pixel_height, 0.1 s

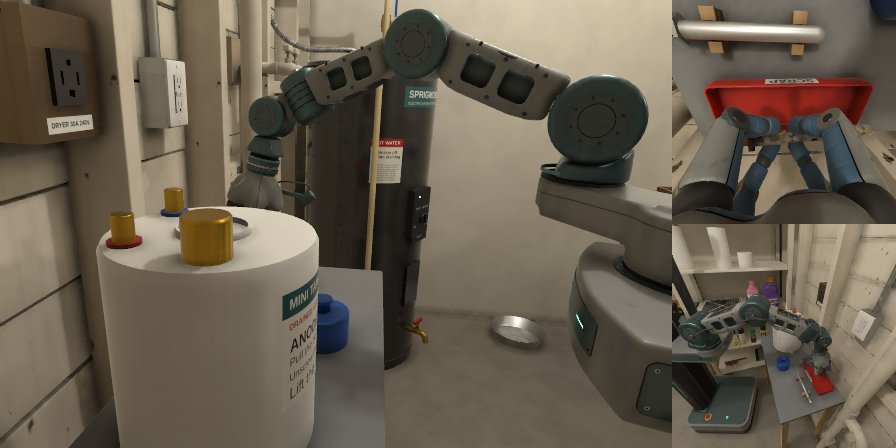R -167 309 815, -21 98 -5, -73 -19 -65, 22, tips 0 -19 154, 20 0 156, 0 21 156, -20 0 155. Camera 399, 1 29 96, 100 -4 0

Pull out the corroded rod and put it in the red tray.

R242267053500499500485t500534475i448500448m501448446r550500451
